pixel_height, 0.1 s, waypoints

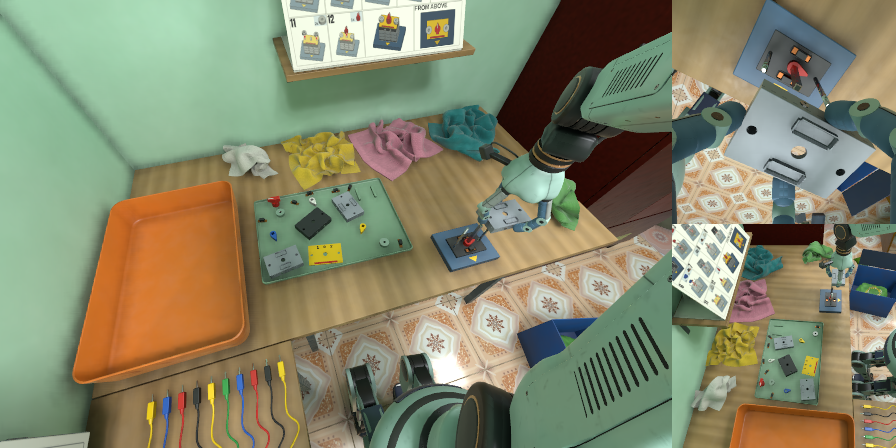R 344 452 333, -1 100 1, 96 1 27, 62, tips 0 -37 146, 34 20 146, -35 20 146. Base. Camera 633, 0 83 56, 100 0 0

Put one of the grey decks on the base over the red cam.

R490216162500500500485t500508498i488495497m512495497 B500500500
